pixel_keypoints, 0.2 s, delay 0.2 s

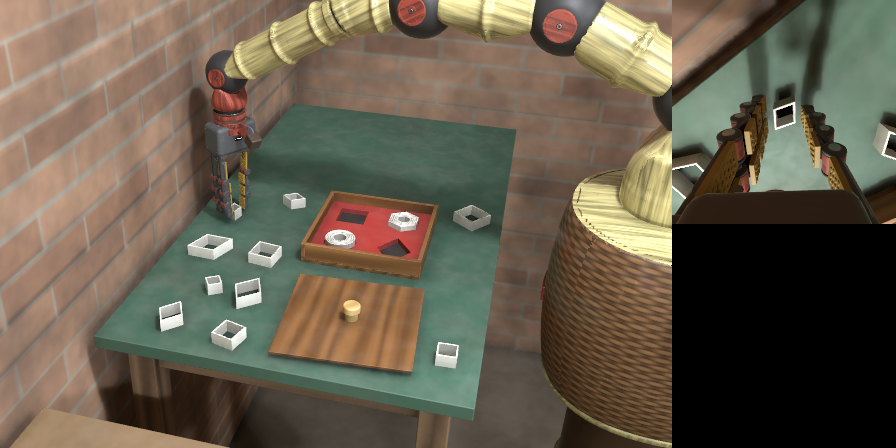R -211 -46 1614, -2 87 50, 74 -32 60, 36. Base. Camera 1601, 2 -87 -50

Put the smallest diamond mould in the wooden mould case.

R395386500391470503405461496 B500500500
